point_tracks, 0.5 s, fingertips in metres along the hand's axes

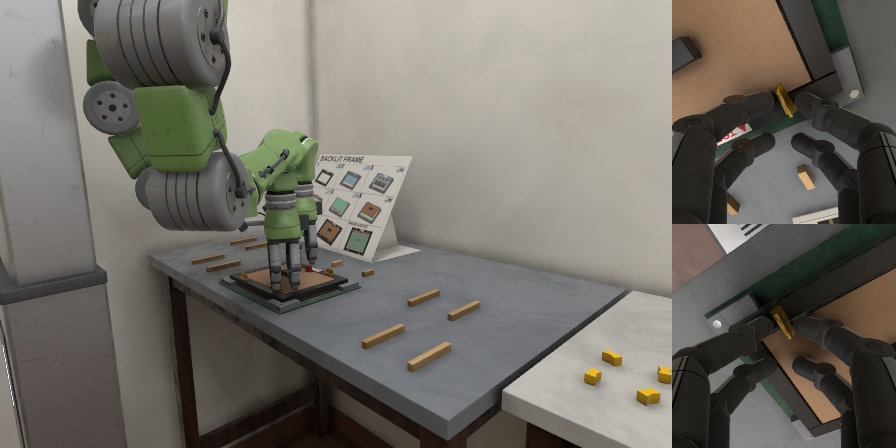R -103 115 868, 2 98 19, -22 -19 96, 15, tips 18 -16 146, 18 15 147, -18 14 146, -18 -14 146. L -78 81 1046, 2 98 19, -22 -18 96, 15, tips 19 15 146, 18 -16 146, -18 -15 146, -18 14 146. Base. Camera 1167, -2 -98 -19
0: (280.8, 221.8, 0.845)
1: (284.5, 283.6, 0.851)
2: (282.6, 278.2, 0.885)
3 thumb: (0.018, -0.016, 0.146)
4 index: (0.018, 0.015, 0.147)
5 middle: (-0.018, 0.014, 0.146)
6 ring: (-0.018, -0.014, 0.146)
10: (300.5, 207.3, 1.023)
11: (301.4, 254.8, 1.063)
12: (303.5, 258.6, 1.029)
13 thumb: (0.019, 0.015, 0.146)
14 index: (0.018, -0.016, 0.146)
15 middle: (-0.018, -0.015, 0.146)
16 ring: (-0.018, 0.014, 0.146)
base: (0.000, 0.000, 0.000)

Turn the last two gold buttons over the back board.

0: (304.3, 208.1, 0.857)
1: (305.1, 269.3, 0.863)
2: (307.9, 264.3, 0.897)
3 thumb: (0.018, -0.015, 0.146)
4 index: (0.018, 0.015, 0.146)
5 middle: (-0.018, 0.015, 0.146)
6 ring: (-0.018, -0.015, 0.147)
10: (271.5, 199.1, 1.000)
11: (275.6, 247.8, 1.040)
12: (272.3, 251.6, 1.005)
